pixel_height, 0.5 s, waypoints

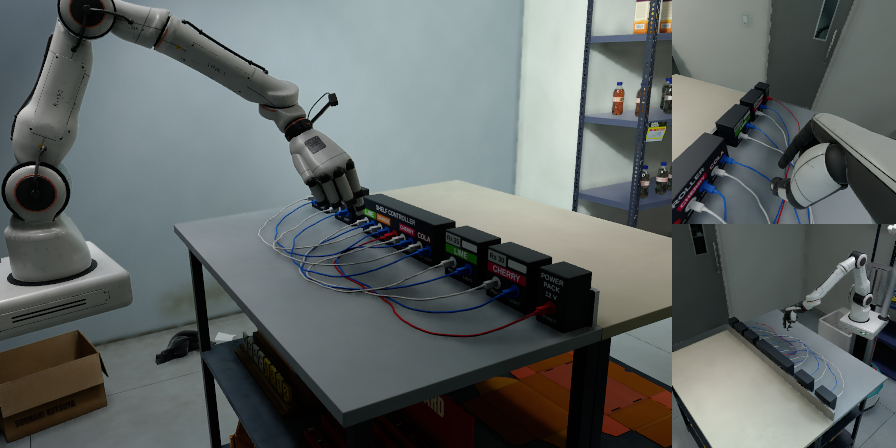R 28 333 1270, 35 92 18, 38 4 -92, 7, tips 22 46 177, 22 87 178, 9 62 105, -14 57 94, -30 56 85. Base. Camera 492, -1 28 96, 100 4 0

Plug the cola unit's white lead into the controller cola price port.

R346204167500500501499t500500500i500500500m500500499r500500499l500500499 B500500500
